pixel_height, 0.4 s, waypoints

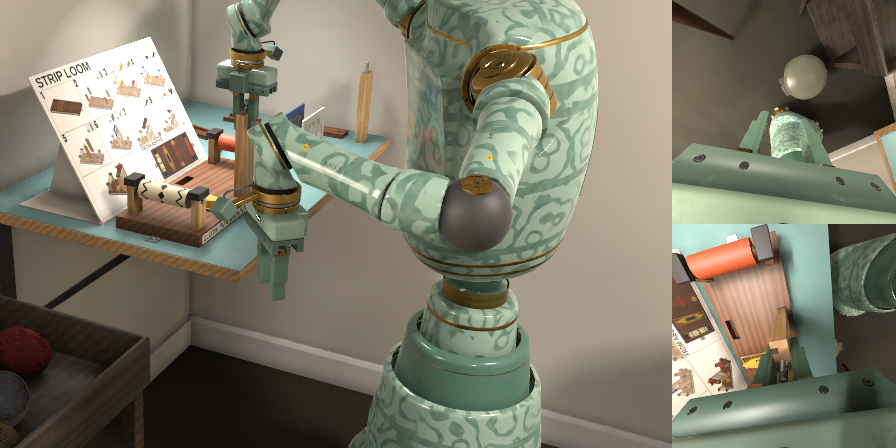R -139 569 1743, 0 100 1, 93 0 -36, 17. L -49 617 1171, 0 100 0, -40 0 91, 43. Base. Camera 741, 3 40 91, 100 -7 0

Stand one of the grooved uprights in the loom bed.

R244125171500500500483 L270282124 B500500500
